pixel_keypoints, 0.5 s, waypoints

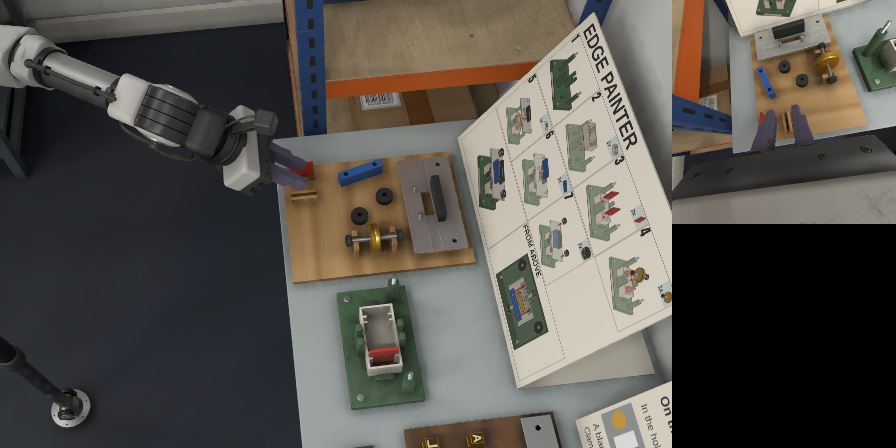R -57 -74 1111, 70 28 66, 12 86 -49, 22. Base. Camera 1017, -1 -49 -87

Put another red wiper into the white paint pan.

R386350526448377524451411525 B500500500
